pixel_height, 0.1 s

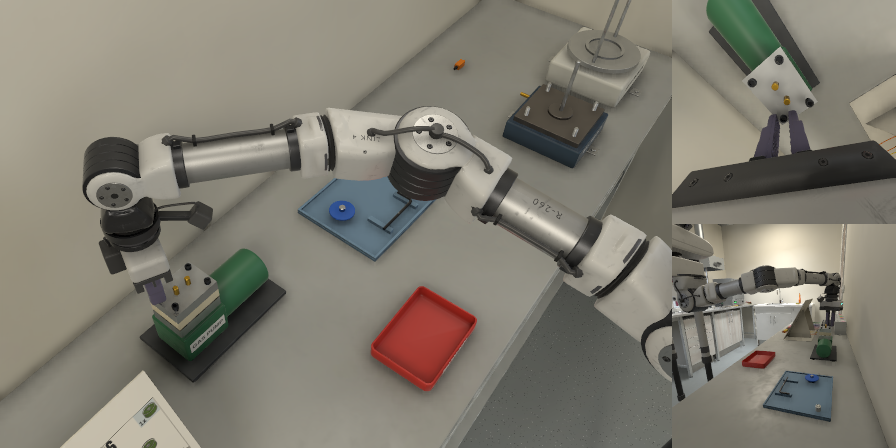R -235 723 509, 1 100 0, 46 0 -89, 15. Base. Camera 866, 2 75 66, 100 -3 0

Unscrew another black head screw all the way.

R154288143500500500485 B500500500
